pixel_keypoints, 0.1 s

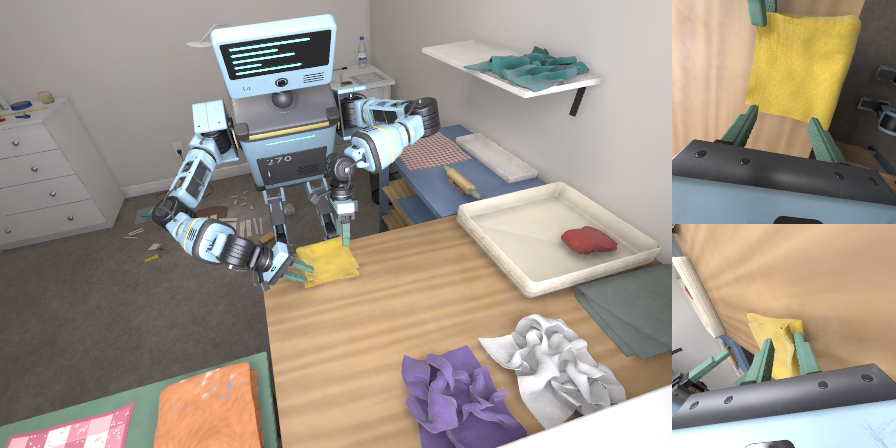R -86 140 949, 77 36 52, -58 73 37, 29. L 20 36 991, 4 91 40, -21 -39 90, 70. Base. Camera 1488, -8 -77 -63

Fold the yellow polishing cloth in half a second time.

R435553501476565503468579500
